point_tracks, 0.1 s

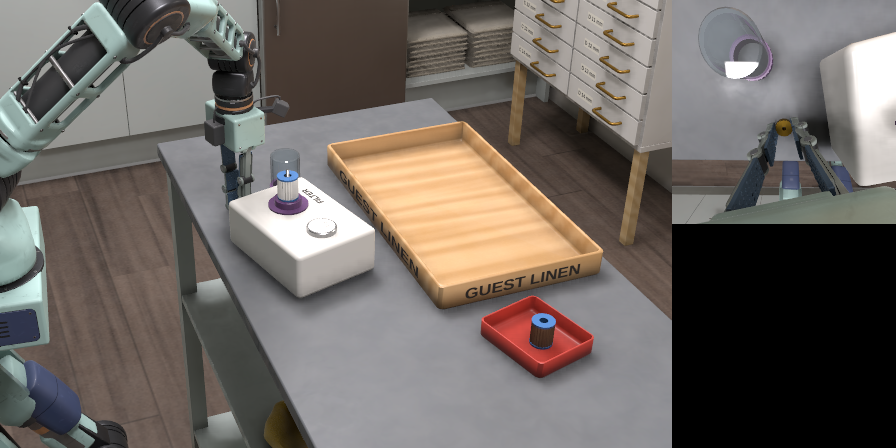R -170 -39 1860, -1 85 52, 60 42 -68, 25. Base. Camera 974, 0 -85 -53
0: (234.8, 139.0, 1.797)
1: (230.6, 195.3, 1.875)
2: (244.6, 205.9, 1.844)
base: (0.000, 0.000, 0.000)

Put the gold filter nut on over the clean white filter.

0: (234.3, 130.5, 1.788)
1: (234.0, 190.2, 1.858)
2: (240.3, 194.9, 1.844)
